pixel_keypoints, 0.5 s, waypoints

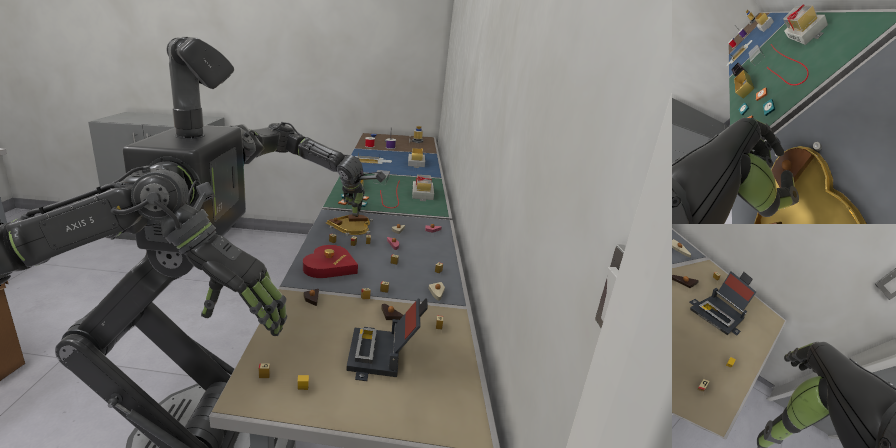R -145 142 714, -3 93 38, 99 9 -14, 96, tips 15 -12 123, 21 106 124, 4 106 125, -13 107 122, -28 104 102. L 75 -35 1629, -2 93 38, -21 36 -91, 12, tips 17 -27 107, 18 -65 107, 7 -44 65, -10 -42 58, -22 -41 53. Base. Camera 611, 3 -92 -38

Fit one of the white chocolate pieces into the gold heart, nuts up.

R403530500t500500500 L538445420533498424540495420t500499499i500499500m499500509r500501506l500501505 B500500500
